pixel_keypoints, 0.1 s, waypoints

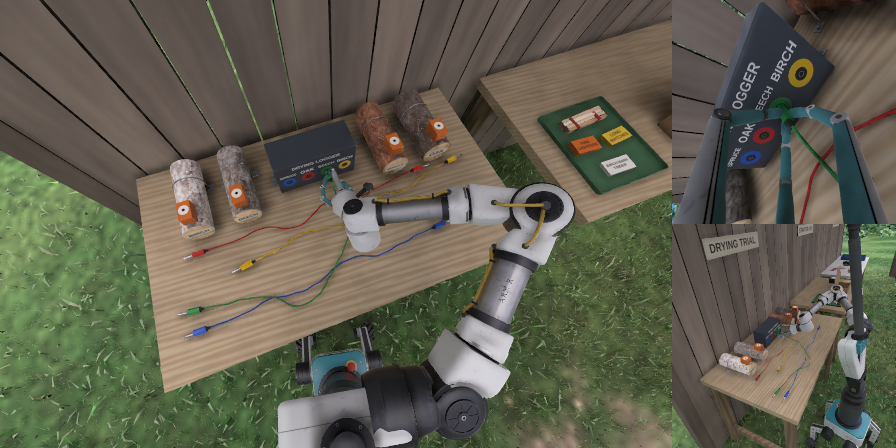R -23 -160 907, -32 -63 71, 15 70 70, 9, tips 0 -8 194, 8 10 198, -8 9 199. Base. Camera 847, 0 -36 -93

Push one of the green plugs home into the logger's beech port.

R504456500489409476494441520t500532485i452467466m548468466 B500500500
